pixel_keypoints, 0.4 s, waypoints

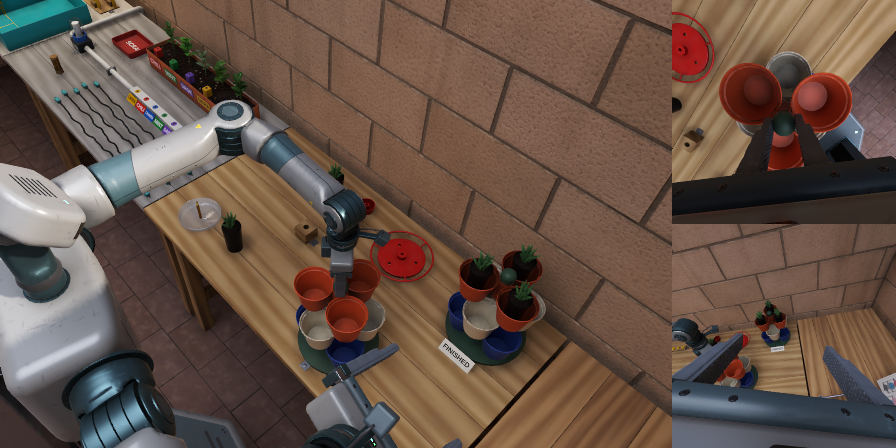R 105 225 707, 56 -8 82, 53 80 -29, 128. L 11 142 1297, -2 65 76, -4 76 -65, 35. Base. Camera 1340, 2 -65 -76

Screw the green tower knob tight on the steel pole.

R533814500 L505543500496595508512583493 B500500500
